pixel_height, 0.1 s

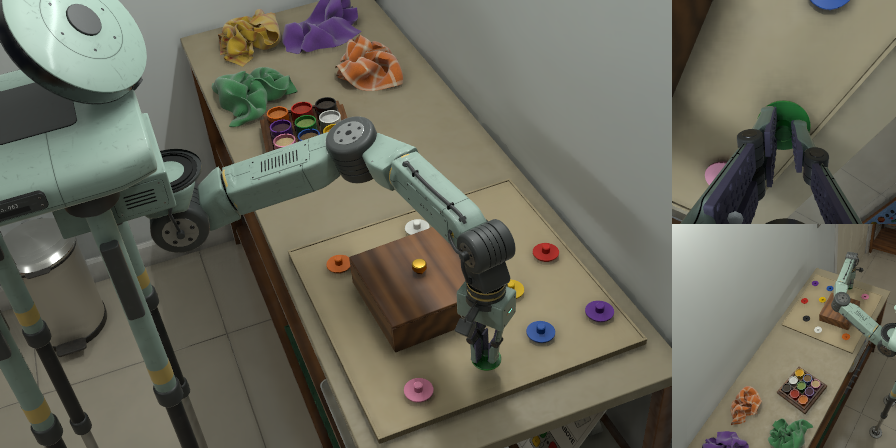R 122 1214 1032, 0 100 0, 82 0 -58, 13. Base. Camera 1290, -8 65 75, 99 12 0

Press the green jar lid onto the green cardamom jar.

R480325121500500500487
